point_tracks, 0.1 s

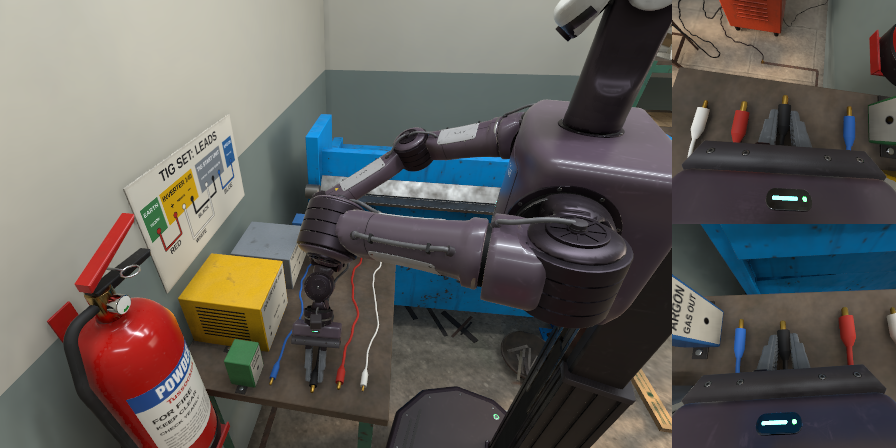R 5 69 1200, 8 30 95, 99 5 -10, 17. L -50 351 794, -6 100 -4, -99 -6 10, 17. Base. Camera 756, -1 -82 -57
0: (333.7, 233.5, 1.086)
1: (331.2, 242.3, 1.201)
2: (341.7, 243.0, 1.198)
10: (316.9, 322.1, 0.799)
11: (305.7, 373.5, 0.796)
12: (321.5, 375.1, 0.792)
base: (0.000, 0.000, 0.000)

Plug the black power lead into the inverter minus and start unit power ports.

0: (333.9, 232.8, 1.084)
1: (333.5, 241.9, 1.199)
2: (339.3, 242.2, 1.197)
10: (317.2, 321.2, 0.797)
11: (309.4, 373.0, 0.793)
12: (317.9, 373.9, 0.791)
base: (0.000, 0.000, 0.001)
